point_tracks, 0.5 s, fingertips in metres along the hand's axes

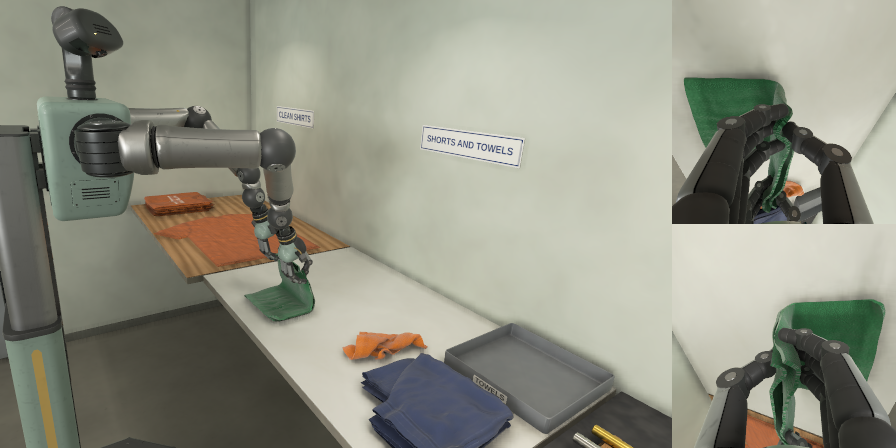R -114 173 1431, 24 84 48, -79 46 -40, 3, tips 0 -7 143, 23 3 144, 0 14 147, -23 7 145. L -207 110 1556, 30 86 40, 77 -47 43, 3, tips 0 7 143, 23 -5 144, 0 -14 147, -23 -4 144. Base. Camera 722, 5 -95 -30
0: (289.9, 245.9, 1.373)
1: (303.3, 273.9, 1.436)
2: (297.5, 277.4, 1.426)
3 thumb: (0.000, -0.007, 0.143)
4 index: (0.023, 0.003, 0.144)
5 middle: (0.000, 0.014, 0.147)
6 ring: (-0.023, 0.007, 0.145)
10: (265.0, 224.9, 1.508)
11: (279.9, 252.2, 1.561)
12: (274.6, 255.4, 1.551)
13 thumb: (0.000, 0.007, 0.143)
14 index: (0.023, -0.005, 0.144)
15 middle: (0.000, -0.014, 0.147)
16 ring: (-0.023, -0.004, 0.144)
base: (0.000, 0.000, 0.000)

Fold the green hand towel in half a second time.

0: (277.5, 255.6, 1.356)
1: (295.6, 280.3, 1.424)
2: (290.8, 284.1, 1.417)
3 thumb: (0.000, 0.002, 0.139)
4 index: (0.023, 0.001, 0.144)
5 middle: (0.000, 0.005, 0.144)
6 ring: (-0.023, 0.004, 0.144)
10: (252.0, 234.4, 1.486)
11: (271.2, 258.5, 1.546)
12: (266.8, 262.1, 1.539)
13 thumb: (0.000, -0.002, 0.139)
14 index: (0.023, -0.004, 0.144)
15 middle: (0.000, -0.003, 0.143)
16 ring: (-0.023, -0.002, 0.143)
